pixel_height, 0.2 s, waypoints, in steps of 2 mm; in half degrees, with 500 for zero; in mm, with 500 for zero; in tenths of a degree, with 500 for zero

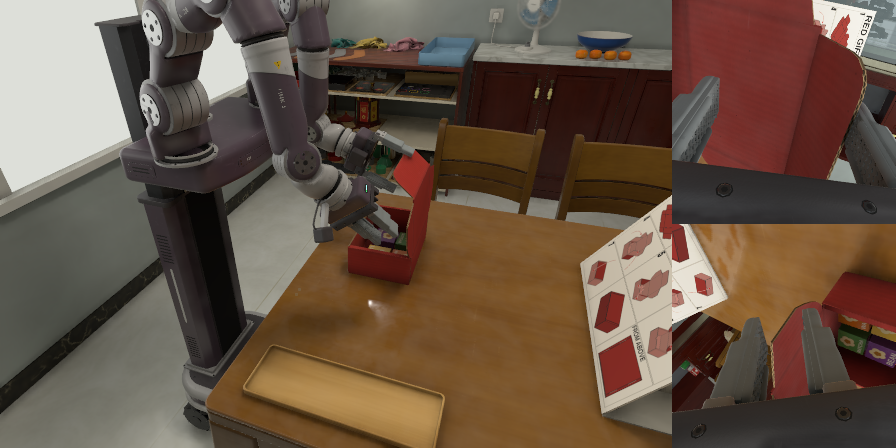R 77 443 674, 66 73 15, -74 61 28, 29. L 136 428 915, 88 36 -32, 33 -93 -14, 93. Base. Camera 1432, -1 53 85, 100 3 0

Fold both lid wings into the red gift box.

R384232494500500500500 L393177491501500502499 B500500500
